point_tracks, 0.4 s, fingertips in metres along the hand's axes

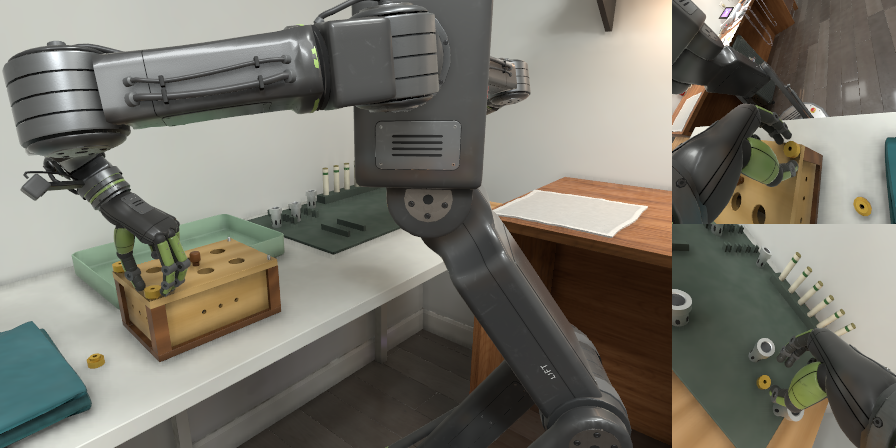R 271 -135 1515, 3 95 31, -91 -10 41, 35, tips 15 22 124, 24 72 125, 6 72 125, -10 40 66, -21 40 59. L -274 90 736, 4 95 31, -97 -4 22, 32, tips 14 -24 124, 24 -70 125, 6 -70 125, -10 -41 63, -22 -40 57. Base. Camera 1192, -3 -95 -31
0: (423.6, 140.4, 1.478)
1: (431.6, 179.9, 1.504)
2: (414.0, 178.8, 1.527)
3 thumb: (0.015, 0.022, 0.124)
4 index: (0.024, 0.072, 0.125)
5 middle: (0.006, 0.072, 0.125)
6 ring: (-0.010, 0.040, 0.066)
7 little: (-0.021, 0.040, 0.059)
10: (139.6, 206.0, 0.699)
11: (137.2, 281.7, 0.742)
12: (167.9, 283.9, 0.731)
13 thumb: (0.014, -0.024, 0.124)
14 index: (0.024, -0.070, 0.125)
15 middle: (0.006, -0.070, 0.125)
16 ring: (-0.010, -0.041, 0.063)
17 little: (-0.022, -0.040, 0.057)
base: (0.000, 0.000, 0.000)

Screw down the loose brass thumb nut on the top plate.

0: (423.8, 140.1, 1.477)
1: (431.7, 179.7, 1.503)
2: (414.2, 178.5, 1.525)
10: (137.9, 205.3, 0.695)
11: (132.9, 285.1, 0.727)
12: (169.1, 279.6, 0.740)
14 index: (0.024, -0.071, 0.125)
16 ring: (-0.010, -0.041, 0.065)
17 little: (-0.022, -0.040, 0.059)
